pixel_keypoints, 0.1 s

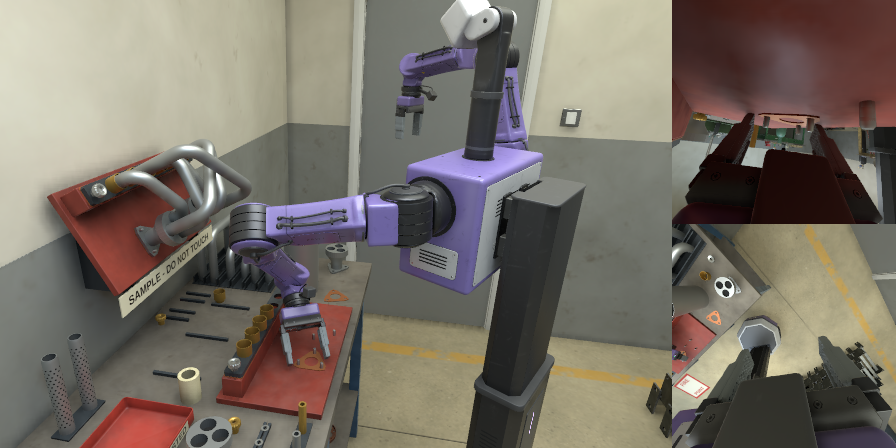R 245 -307 1515, -2 93 36, 66 -26 71, 94. L -67 320 1078, 23 86 -45, 95 -10 31, 81. Base. Camera 1523, 2 -93 -36

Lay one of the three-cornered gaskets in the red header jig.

R574309500 L462621497491685497451697497 B500500500
